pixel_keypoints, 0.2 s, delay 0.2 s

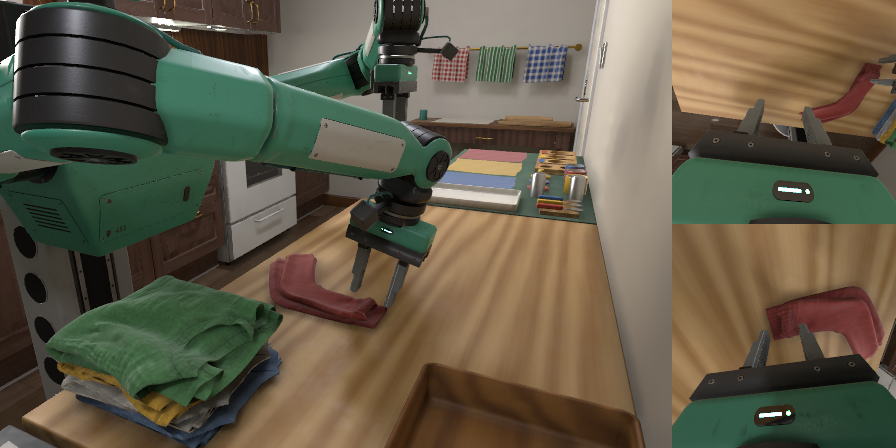R 55 96 675, -21 89 41, -87 -36 32, 44. L 109 -170 866, 0 95 31, -43 28 -86, 56. Base. Camera 352, -1 -95 -32

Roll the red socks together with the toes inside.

R558489502 B500500500
